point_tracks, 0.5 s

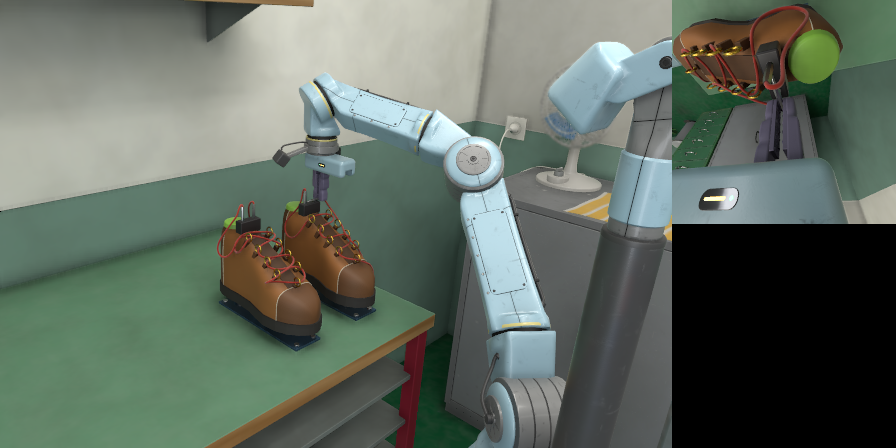R -34 -63 1174, -5 93 36, -72 -28 63, 5. Base. Camera 563, 5 -93 -36
0: (320.7, 135.2, 1.131)
1: (322.8, 194.0, 1.167)
2: (314.4, 191.1, 1.182)
base: (0.000, 0.000, 0.000)

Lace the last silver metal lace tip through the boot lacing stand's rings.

0: (320.7, 119.9, 1.083)
1: (324.5, 177.7, 1.141)
2: (315.2, 176.0, 1.146)
